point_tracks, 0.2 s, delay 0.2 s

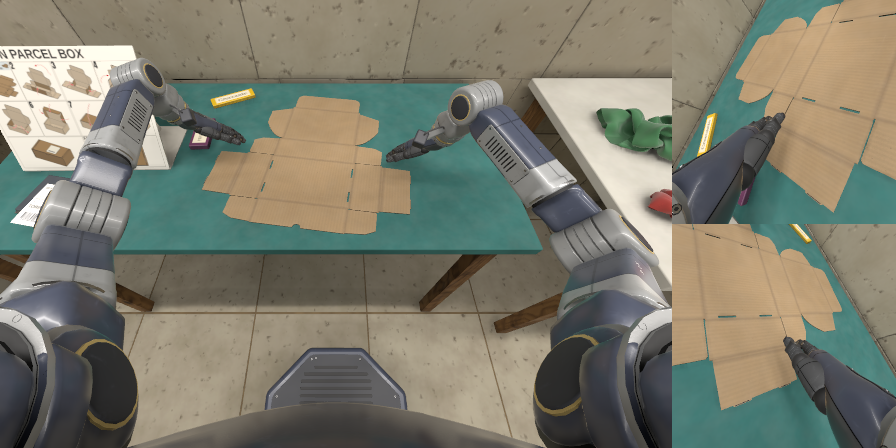R 208 -123 698, 16 70 69, -53 -53 66, 30, tips 55 104 74, 27 144 96, 4 153 102, -18 145 97, -39 121 88. L -338 -184 738, -17 69 71, -60 49 -63, 30, tips 56 -104 74, 27 -144 97, 5 -153 102, -18 -145 97, -39 -120 88. Base. Head 0 58. Camera 1367, 0 -53 -85
0: (418.3, 131.6, 0.615)
1: (422.9, 179.3, 0.681)
2: (409.0, 171.3, 0.714)
3: (0.055, 0.104, 0.074)
4: (0.027, 0.144, 0.096)
5: (0.004, 0.153, 0.102)
6: (-0.018, 0.145, 0.097)
7: (-0.039, 0.121, 0.088)
10: (203.5, 112.8, 0.653)
11: (202.8, 158.8, 0.722)
12: (219.0, 152.7, 0.754)
13: (0.056, -0.104, 0.074)
14: (0.027, -0.144, 0.097)
15: (0.005, -0.153, 0.102)
16: (-0.018, -0.145, 0.097)
17: (-0.039, -0.120, 0.088)
base: (0.000, 0.000, 0.000)
head: (0.000, 1.011)

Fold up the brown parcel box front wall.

0: (417.2, 131.3, 0.616)
1: (421.6, 178.8, 0.683)
2: (407.7, 170.7, 0.716)
6: (-0.018, 0.144, 0.098)
7: (-0.040, 0.123, 0.085)
10: (203.6, 112.8, 0.653)
11: (202.9, 158.8, 0.722)
12: (219.0, 152.7, 0.753)
16: (-0.018, -0.144, 0.098)
17: (-0.040, -0.123, 0.085)
head: (-0.002, 1.010)
